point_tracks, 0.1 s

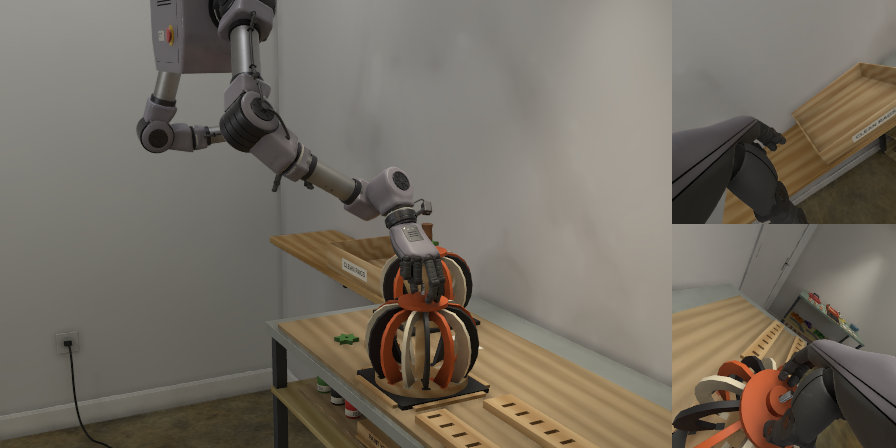R 175 135 1675, 2 98 21, 43 18 -88, 54, tips 15 12 124, 24 81 125, 5 81 125, -11 40 66, -27 38 59. L -133 -114 2576, 0 98 21, -90 10 -43, 96, tips 15 12 123, 26 -105 124, 5 -106 125, -16 -106 122, -40 -102 103. Base. Camera 697, 0 -98 -21
0: (422.5, 232.2, 1.650)
1: (413.2, 286.4, 1.708)
2: (432.5, 295.7, 1.643)
3: (0.015, 0.012, 0.124)
4: (0.024, 0.081, 0.125)
5: (0.005, 0.081, 0.125)
6: (-0.011, 0.040, 0.066)
7: (-0.027, 0.038, 0.059)
10: (291.0, 146.7, 2.550)
11: (274.0, 187.2, 2.551)
12: (308.9, 184.2, 2.601)
13: (0.015, 0.012, 0.123)
14: (0.026, -0.105, 0.124)
15: (0.005, -0.106, 0.125)
16: (-0.016, -0.106, 0.122)
17: (-0.040, -0.102, 0.103)
base: (0.000, 0.000, 0.000)

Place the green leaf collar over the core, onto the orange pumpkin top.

0: (422.6, 227.7, 1.648)
1: (413.2, 282.1, 1.706)
2: (432.7, 291.3, 1.641)
3: (0.015, 0.013, 0.124)
4: (0.023, 0.081, 0.126)
6: (-0.011, 0.040, 0.065)
7: (-0.027, 0.037, 0.059)
10: (291.0, 146.7, 2.550)
11: (274.0, 187.2, 2.551)
12: (308.8, 184.3, 2.600)
